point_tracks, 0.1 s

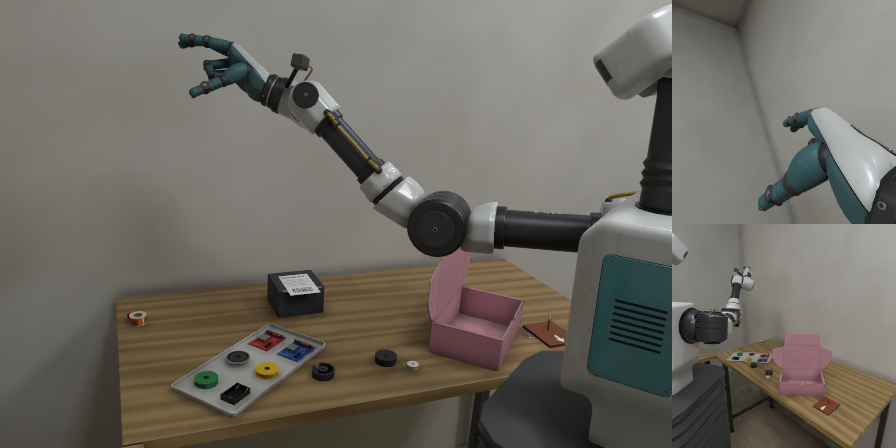R -255 -278 1082, -95 14 -27, -25 -87 43, 96, tips 15 -12 123, 24 105 124, 6 106 125, -10 40 66, -22 39 60. Base. Camera 1510, 4 -95 -32
0: (257.3, 60.2, 1.114)
1: (195.0, 90.5, 1.058)
2: (185.4, 40.5, 1.107)
3: (0.015, -0.012, 0.123)
4: (0.024, 0.105, 0.124)
5: (0.006, 0.106, 0.125)
6: (-0.010, 0.040, 0.066)
7: (-0.022, 0.039, 0.060)
base: (0.000, 0.000, 0.000)

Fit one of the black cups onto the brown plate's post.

0: (247.2, 59.0, 1.102)
1: (199.6, 116.0, 1.095)
2: (176.0, 61.9, 1.119)
4: (0.023, 0.106, 0.124)
7: (-0.021, 0.039, 0.059)
base: (0.000, 0.000, 0.001)
